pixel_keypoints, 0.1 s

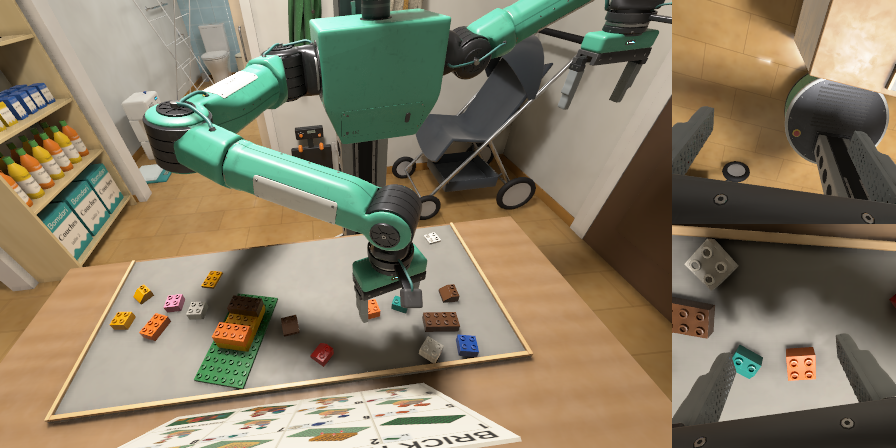R 93 149 559, 7 76 65, -94 27 -22, 82. L 531 -260 639, 6 76 65, -98 16 -9, 110. Base. Camera 567, -7 -76 -65

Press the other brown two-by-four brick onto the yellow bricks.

R587552510606612495553625522 L784211498725317498781306498 B500500500
